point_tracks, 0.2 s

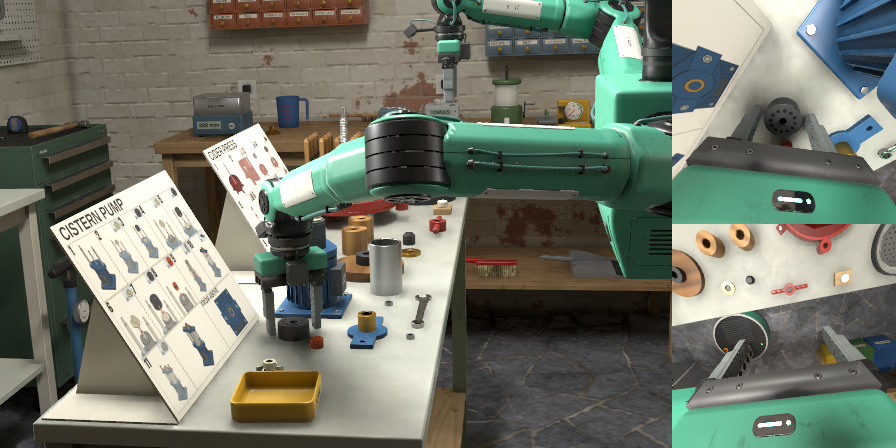R 257 -292 2100, 4 97 22, 18 -23 96, 110. L -69 163 1528, 4 97 22, 94 -11 32, 66. Base. Camera 521, -4 -97 -23
0: (448.7, 39.0, 2.073)
1: (447.6, 96.2, 2.038)
2: (451.3, 90.7, 2.162)
10: (289.2, 251.9, 1.502)
11: (317.7, 319.0, 1.542)
12: (267.5, 326.7, 1.514)
base: (0.000, 0.000, 0.000)

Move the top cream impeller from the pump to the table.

0: (448.8, 39.1, 2.073)
1: (447.7, 96.2, 2.038)
2: (451.4, 90.7, 2.162)
10: (288.5, 235.6, 1.497)
11: (316.3, 303.6, 1.536)
12: (267.5, 310.7, 1.510)
